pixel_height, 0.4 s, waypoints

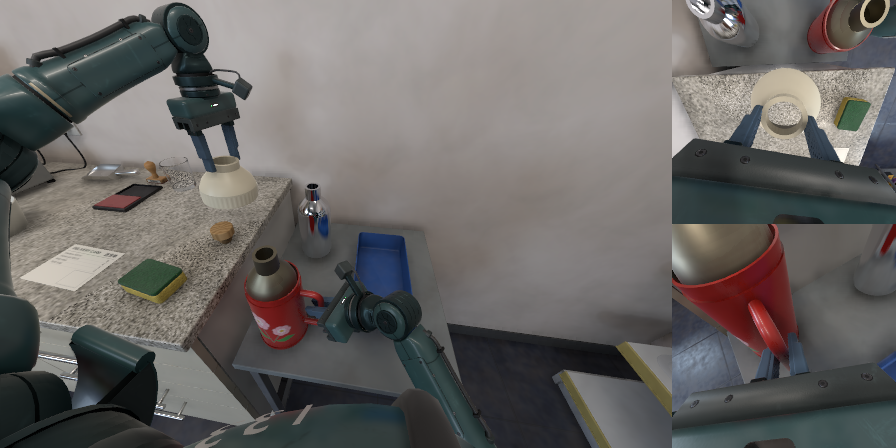R -48 455 282, -70 58 42, 51 0 86, 13. L -242 186 461, 0 100 -1, -40 0 -91, 58. Base. Head 18 38. Camera 555, 0 62 79, 100 0 0

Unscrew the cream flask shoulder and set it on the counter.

R313306099499500500487 L221169315501500501487 B500500500
